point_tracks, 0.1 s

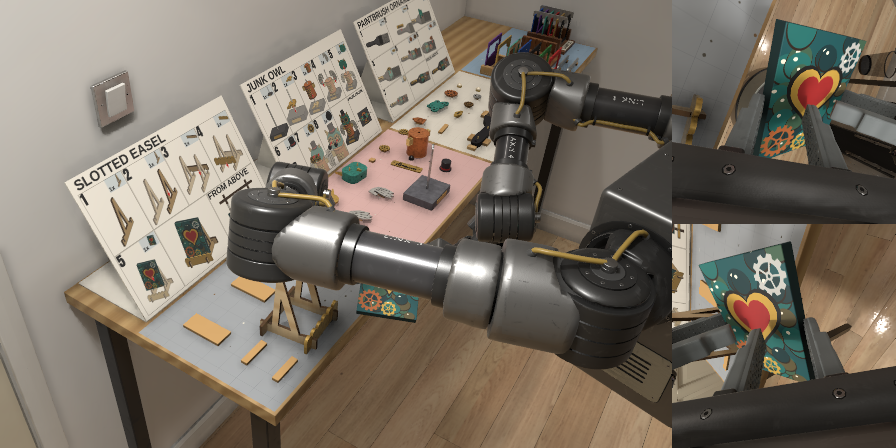R 147 109 1242, -58 37 72, 80 43 42, 38. L 57 94 1248, 54 53 66, 83 -18 -53, 38. Base. Camera 1791, 3 -79 -61
0: (461.1, 260.0, 1.156)
1: (402.6, 275.5, 1.230)
2: (426.3, 287.7, 1.255)
10: (330.6, 240.8, 1.169)
11: (379.3, 271.4, 1.232)
12: (352.7, 276.0, 1.263)
base: (0.000, 0.000, 0.000)

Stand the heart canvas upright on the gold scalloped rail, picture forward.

0: (459.3, 258.1, 1.151)
1: (397.3, 272.6, 1.217)
2: (418.6, 281.2, 1.249)
10: (325.1, 250.6, 1.142)
11: (375.4, 272.2, 1.215)
12: (349.4, 277.8, 1.244)
